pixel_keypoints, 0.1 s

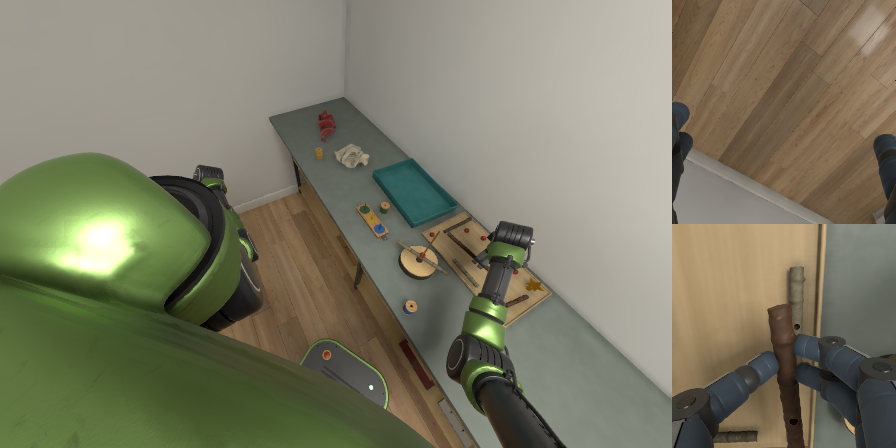R 529 133 811, -3 58 82, -85 41 -33, 9, tips 0 -12 145, 12 14 147, -12 14 146. L -485 8 943, 0 57 82, -53 70 -48, 126, tips 0 75 145, 12 -74 147, -12 -74 147. Base. Camera 856, 0 -56 -83

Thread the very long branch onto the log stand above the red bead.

R667512416645540425642543428t500514494i500487495m500488496 L371475500 B500500500
